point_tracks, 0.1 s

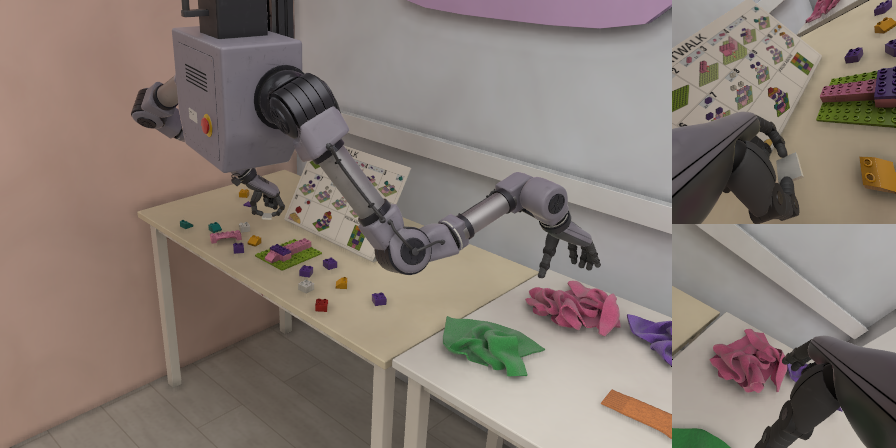R 512 98 1536, -1 91 41, 86 -20 47, 96, tips 15 -12 123, 26 105 124, 5 106 125, -16 106 122, -40 102 103. L -220 -26 2188, -1 91 41, -100 3 -9, 15, tips 15 -25 109, 23 -65 110, 5 -45 63, -12 -43 55, -28 -39 51. Base. Camera 910, 1 -91 -41
0: (567.5, 217.9, 1.487)
1: (541.4, 272.1, 1.509)
2: (577.1, 260.3, 1.564)
3: (0.015, -0.012, 0.123)
4: (0.026, 0.105, 0.124)
5: (0.005, 0.106, 0.125)
6: (-0.016, 0.106, 0.122)
7: (-0.040, 0.102, 0.103)
10: (265.9, 180.4, 2.138)
11: (261.7, 215.2, 2.186)
12: (272.6, 214.9, 2.190)
13: (0.015, -0.025, 0.109)
14: (0.023, -0.065, 0.110)
15: (0.005, -0.045, 0.063)
16: (-0.012, -0.043, 0.055)
17: (-0.028, -0.039, 0.051)
base: (0.000, 0.000, 0.000)

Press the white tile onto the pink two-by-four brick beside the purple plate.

0: (567.4, 217.8, 1.488)
1: (541.4, 272.0, 1.509)
2: (577.1, 260.1, 1.564)
10: (271.6, 183.8, 2.106)
11: (269.5, 218.9, 2.155)
12: (275.8, 219.2, 2.154)
13: (0.016, -0.031, 0.107)
14: (0.023, -0.060, 0.108)
16: (-0.012, -0.042, 0.056)
17: (-0.027, -0.040, 0.051)
